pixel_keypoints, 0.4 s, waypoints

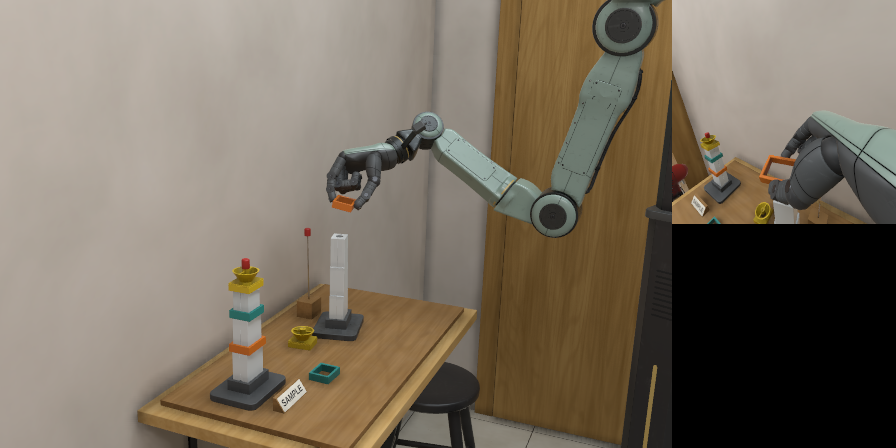R 22 -55 1654, -29 87 -40, -96 -26 13, 22, tips 19 28 149, 20 85 150, 9 54 75, -14 51 67. Camera 702, 1 -96 -27

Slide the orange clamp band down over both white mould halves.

R524428509515500510503495508t501518496i502482496m500500500r500500500
